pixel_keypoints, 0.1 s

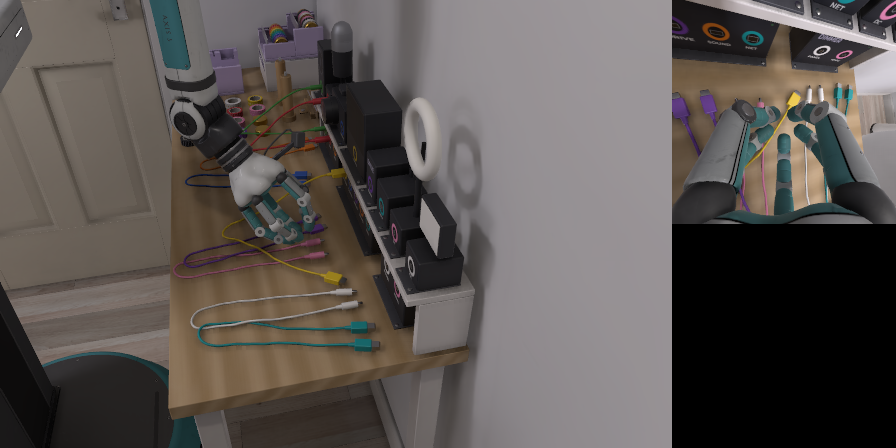R -64 7 991, 62 73 27, -56 66 -50, 27, tips 0 -21 147, 20 -7 146, 12 17 147, -13 17 147, -20 -7 147. Base. Camera 682, -2 -80 -60

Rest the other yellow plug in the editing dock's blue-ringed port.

R422441499474511499454538497t500501499i500500500m501500500r500500499l500500500 B500500500
